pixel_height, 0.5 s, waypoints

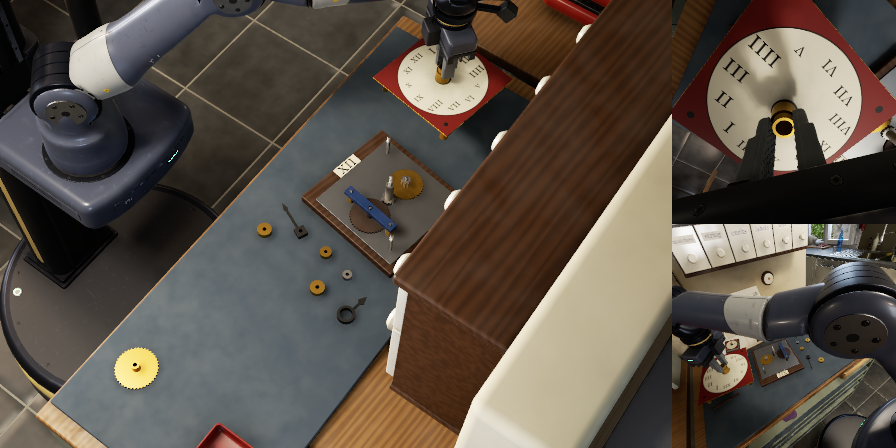R 200 1307 1055, 0 100 0, 26 0 -97, 19. Base. Camera 1478, 1 87 50, 100 -1 0

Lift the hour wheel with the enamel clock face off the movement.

R449075095500500500490 B500500500
